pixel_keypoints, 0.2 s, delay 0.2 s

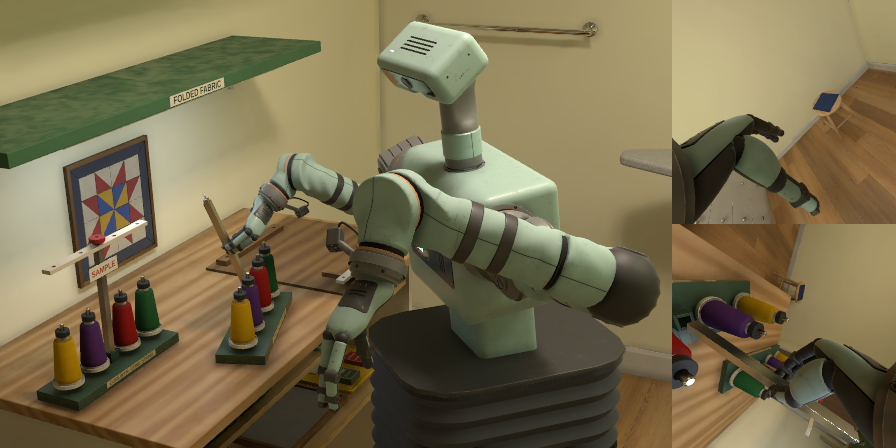R -214 43 2072, -76 53 38, -10 49 -87, 9, tips 13 29 104, 18 51 106, 4 51 105. L 13 174 1134, 3 94 34, 46 -32 83, 81, tips 13 10 103, 18 -89 104, 3 -90 105. Base. Camera 948, -3 -94 -34

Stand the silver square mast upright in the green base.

R442492501398531498396538502t501511496i499493497m500496499 L508584500 B500500500
